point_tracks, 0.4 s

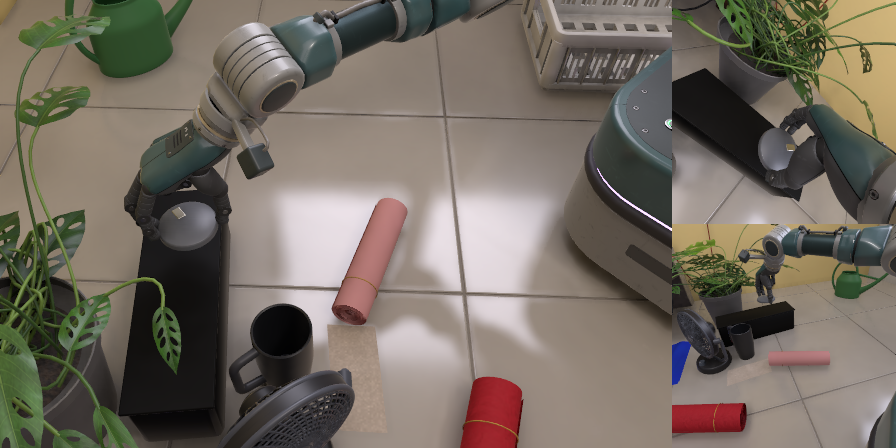R -181 -4 736, -2 63 78, -98 15 -15, 66, tips 15 7 124, 24 87 126, 6 88 125, -10 40 57, -21 40 52. Camera 743, 0 -62 -78
0: (167.2, 148.0, 0.643)
1: (221.9, 214.4, 0.742)
2: (150.0, 225.2, 0.729)
3: (0.015, 0.007, 0.124)
4: (0.024, 0.087, 0.126)
5: (0.006, 0.088, 0.125)
6: (-0.010, 0.040, 0.057)
7: (-0.021, 0.040, 0.052)

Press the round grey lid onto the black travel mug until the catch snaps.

0: (218.3, 187.9, 0.591)
1: (263.6, 254.4, 0.689)
2: (200.2, 264.8, 0.679)
3: (0.016, 0.021, 0.124)
4: (0.024, 0.080, 0.126)
5: (0.006, 0.082, 0.125)
6: (-0.010, 0.042, 0.056)
7: (-0.021, 0.041, 0.051)
